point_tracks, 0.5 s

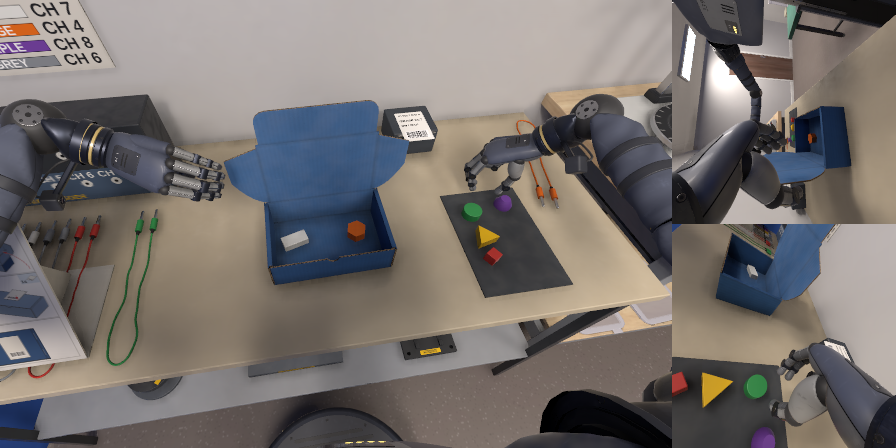R 330 -83 717, 0 59 81, -93 -29 21, 37, tips 15 21 125, 24 73 125, 6 73 125, -10 40 66, -21 39 60. L -235 -72 568, 54 2 84, -76 -43 49, 65, tips 15 -7 124, 21 -87 126, 4 -87 126, -13 -87 122, -28 -89 109. Camera 616, 0 -59 -81
0: (509.0, 142.2, 0.620)
1: (498.9, 188.8, 0.711)
2: (472.1, 181.8, 0.723)
3: (0.015, 0.021, 0.125)
4: (0.024, 0.073, 0.125)
5: (0.006, 0.073, 0.125)
6: (-0.010, 0.040, 0.066)
7: (-0.021, 0.039, 0.060)
10: (125.8, 171.1, 0.467)
11: (187.0, 173.1, 0.589)
12: (214.2, 190.8, 0.547)
13: (0.015, -0.007, 0.124)
14: (0.021, -0.087, 0.126)
15: (0.004, -0.087, 0.126)
16: (-0.013, -0.087, 0.122)
17: (-0.028, -0.089, 0.109)

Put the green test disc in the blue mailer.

0: (495.6, 164.7, 0.647)
1: (491.6, 208.0, 0.736)
2: (458.0, 198.8, 0.752)
3: (0.015, 0.012, 0.125)
4: (0.024, 0.081, 0.125)
5: (0.006, 0.081, 0.125)
10: (125.7, 171.2, 0.467)
11: (186.9, 173.1, 0.589)
12: (214.1, 190.9, 0.547)
16: (-0.013, -0.086, 0.121)
